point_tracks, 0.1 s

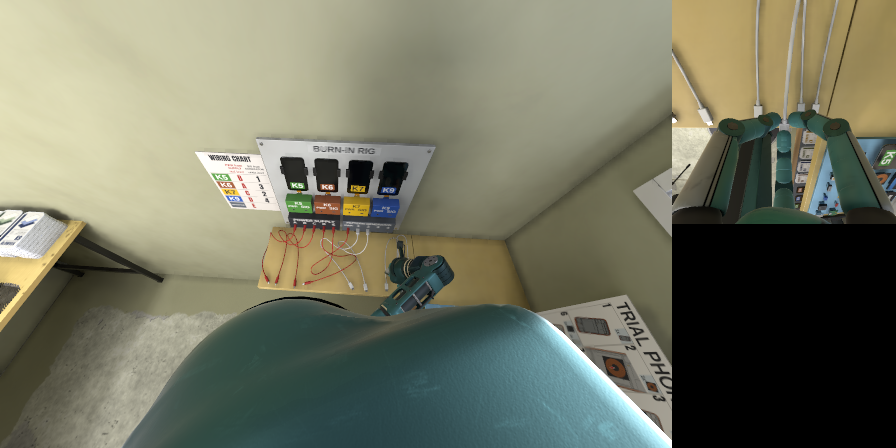R 229 206 811, 11 48 87, 87 38 -32, 13, tips 0 -13 152, 13 8 152, -14 8 151. Base. Head -30 57. Camera 855, 0 -54 -84
0: (403.4, 270.1, 0.706)
1: (393.8, 277.8, 0.816)
2: (402.7, 282.1, 0.805)
3: (0.000, -0.013, 0.152)
4: (0.013, 0.008, 0.152)
5: (-0.014, 0.008, 0.151)
base: (0.000, 0.000, 0.000)
head: (-0.516, 1.001)

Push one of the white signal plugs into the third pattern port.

0: (397.7, 268.3, 0.685)
1: (395.4, 273.8, 0.796)
2: (401.2, 275.0, 0.789)
3: (0.000, -0.003, 0.146)
4: (-0.001, -0.002, 0.144)
5: (-0.004, 0.002, 0.146)
